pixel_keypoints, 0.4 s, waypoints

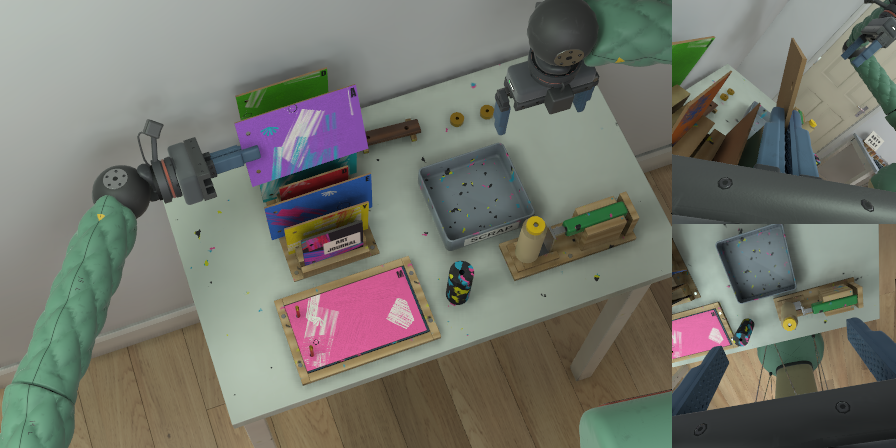R 293 -158 1536, 4 41 91, 95 -29 9, 110. L -131 -112 1655, 94 -32 14, 30 55 -78, 2. Base. Camera 1708, -4 -41 -91

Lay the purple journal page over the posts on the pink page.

R714267499659353499743316500 L363535497439502500436499499 B500500500
